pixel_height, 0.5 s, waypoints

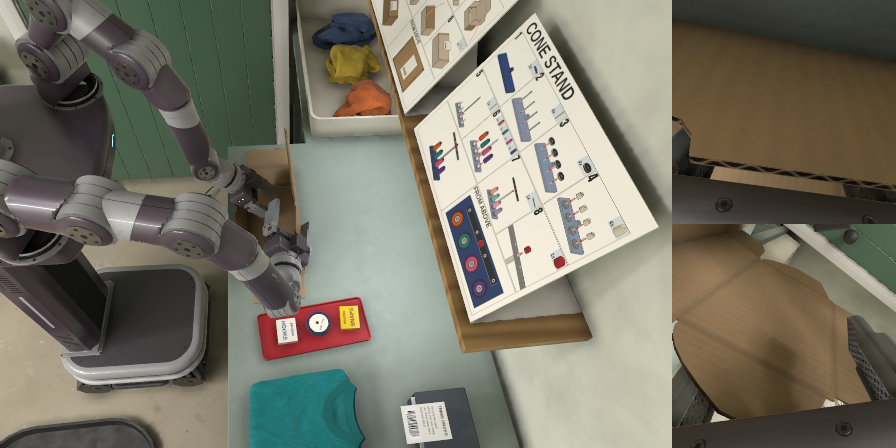R -38 935 631, 3 12 99, -71 -70 10, 94. L -99 1054 757, 64 76 9, -15 0 99, 80. Base. Camera 1075, 6 83 55, 100 -7 0

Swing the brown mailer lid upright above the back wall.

R266228099491477448500 L269202012500501502499 B500500500
